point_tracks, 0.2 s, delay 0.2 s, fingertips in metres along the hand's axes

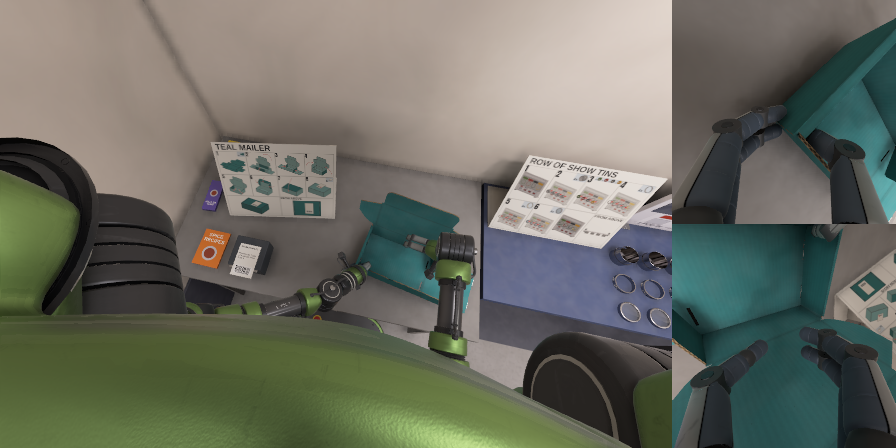R 255 70 881, -38 -8 92, -82 -43 -37, 35, tips 0 -27 145, 12 25 146, -12 26 146. L 74 156 977, 16 -7 98, 89 -42 -18, 1, tips 0 11 142, 12 -5 144, -12 -9 144. Base. Camera 1002, 0 -39 -92
0: (441.6, 251.6, 0.770)
1: (420.2, 248.3, 0.892)
2: (408.0, 241.3, 0.871)
3 thumb: (0.000, -0.027, 0.145)
4 index: (0.012, 0.025, 0.146)
5 middle: (-0.012, 0.026, 0.146)
10: (352.3, 275.3, 0.859)
11: (358.3, 265.4, 0.975)
12: (353.1, 267.7, 0.979)
13 thumb: (0.000, 0.011, 0.142)
14 index: (0.012, -0.005, 0.144)
15 middle: (-0.012, -0.009, 0.144)
base: (0.000, 0.000, 0.000)

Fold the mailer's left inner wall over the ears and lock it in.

0: (457.8, 270.1, 0.782)
1: (444.3, 266.0, 0.905)
2: (430.7, 257.6, 0.898)
4 index: (0.012, 0.026, 0.146)
10: (351.4, 275.5, 0.865)
11: (357.4, 266.0, 0.981)
12: (352.4, 268.1, 0.985)
13 thumb: (0.000, -0.012, 0.130)
14 index: (0.012, 0.014, 0.134)
15 middle: (-0.012, 0.007, 0.136)
